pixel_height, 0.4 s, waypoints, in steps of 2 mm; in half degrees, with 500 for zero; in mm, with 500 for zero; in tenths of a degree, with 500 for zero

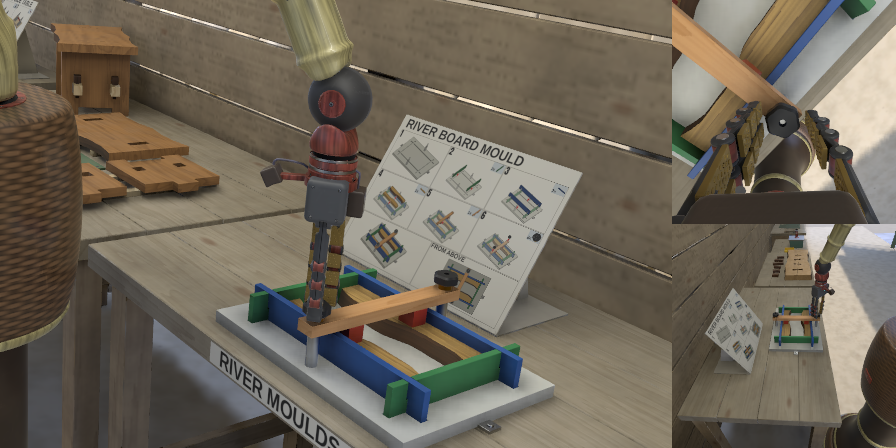R 28 501 1151, 0 100 0, -13 0 -99, 48. Base. Camera 1464, 3 32 95, 99 -10 0

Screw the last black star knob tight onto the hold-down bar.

R318298481500395500500
